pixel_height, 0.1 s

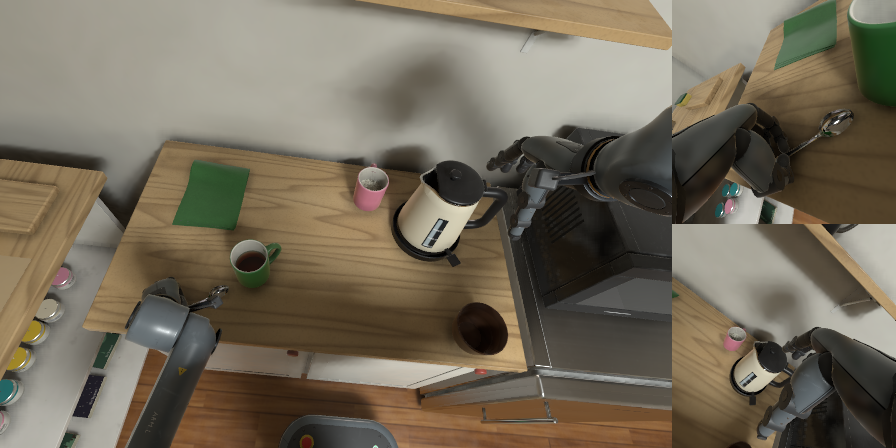R 296 378 290, 0 100 0, 7 0 100, 96, tips 17 -13 122, 29 106 123, 6 107 125, -18 107 121. L -250 764 217, 6 99 -9, 56 -10 -82, 0, tips 17 -35 108, 24 -51 108, 6 -44 73, -13 -41 65. Camera 767, 10 86 51, 99 -11 0

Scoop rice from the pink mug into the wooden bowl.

R507194388500500500500 L180308008t501494498i500502499m500500497r500500497
